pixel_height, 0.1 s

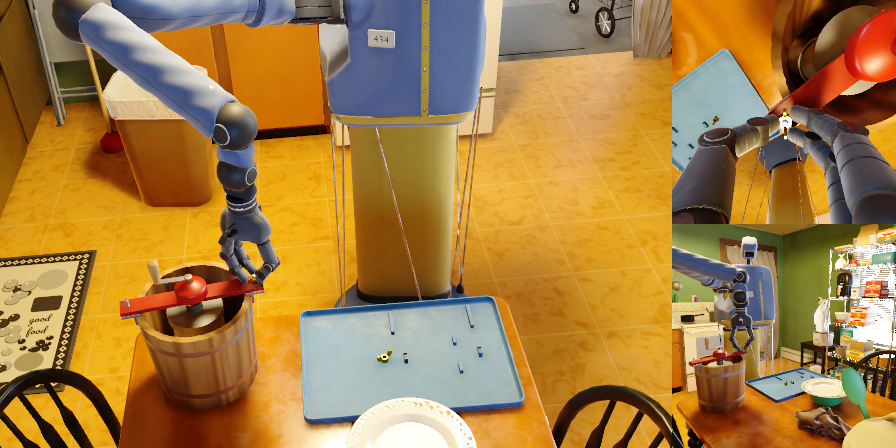R -237 1160 1280, 1 100 -1, -86 1 51, 10, tips 0 -17 177, 15 16 178, -15 15 178. Base. Camera 1436, -3 63 78, 100 5 0

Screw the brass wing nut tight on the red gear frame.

R252272275500515500490t500506500i500495500m500495500 B500500500
